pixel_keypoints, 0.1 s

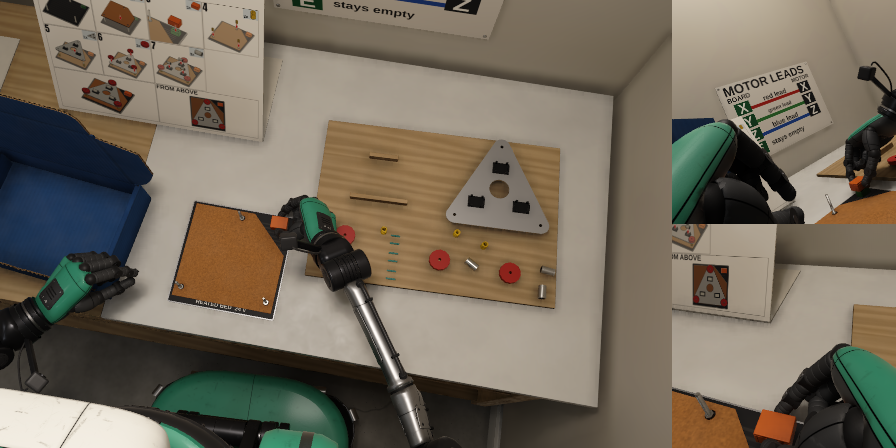R -100 -3 1172, -63 14 76, 17 -94 31, 9, tips 15 29 124, 16 63 125, 6 44 65, -10 42 58, -21 41 53. L -340 88 1037, 68 -14 72, -40 75 53, 0, tips 15 -36 125, 16 -57 125, 6 -44 74, -10 -40 66, -22 -39 60. Base. Camera 1146, 0 -31 -95

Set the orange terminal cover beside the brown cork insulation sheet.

R485483502445504503447490501t500505499i501494499m500500500r500500500l500500500 L221603500292585500295572500t500500500i500500500m500500500r500500500l500500500 B500500500
